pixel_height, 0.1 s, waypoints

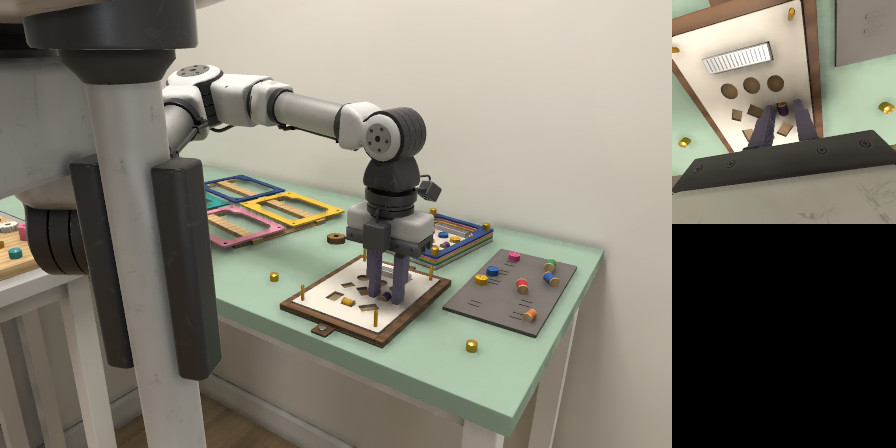R 76 347 665, 0 100 0, 83 0 -56, 27. Base. Camera 371, 0 35 94, 100 -1 0

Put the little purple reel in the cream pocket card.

R385291023499500500501 B500500500
